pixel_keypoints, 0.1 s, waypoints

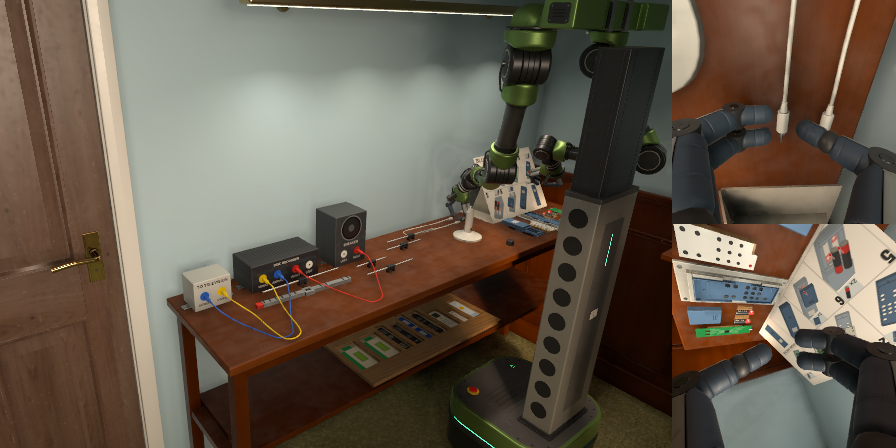R 855 -166 2156, -1 42 91, -89 -42 19, 20, tips 0 -19 130, 12 18 131, -12 18 130. L 528 -21 2263, -5 91 40, -55 -36 75, 20, tips 0 19 129, 12 -18 130, -12 -18 130. Base. Camera 820, 2 -93 -37

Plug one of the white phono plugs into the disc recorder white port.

R714417500709443499697435500t500500500i500500500m500500500 L623455501615490503623496499t500500500i500500500m500500500 B500499500
